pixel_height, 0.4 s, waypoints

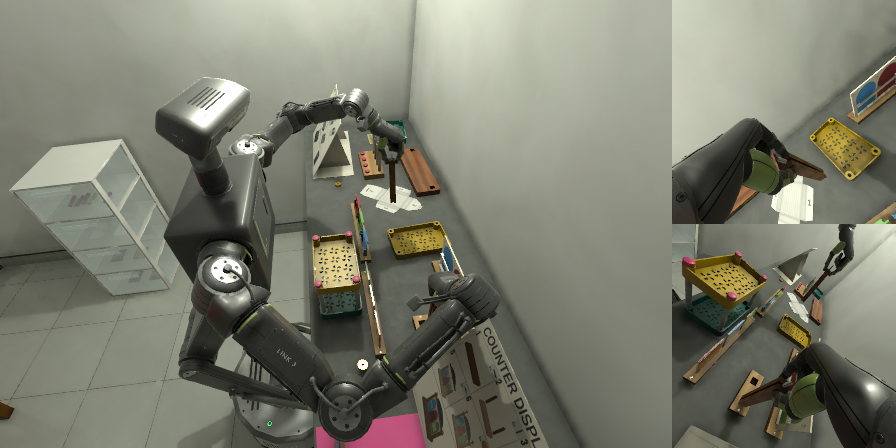R 182 721 443, 1 100 1, -9 -1 100, 6, tips 15 32 124, 16 62 125, 6 44 64, -10 42 57, -22 41 52. L 132 629 941, 4 100 -5, -100 4 5, 7, tips 16 -31 125, 15 -61 126, 6 -45 62, -10 -43 56, -22 -42 51. Base. Camera 925, -6 69 72, 100 8 0

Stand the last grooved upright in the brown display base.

R441285253503520501494t501511497i501489497m500501499r500501499l500501499 L412161265493493492493t501487497i502512496m500500500r500500500l500500500 B500500500
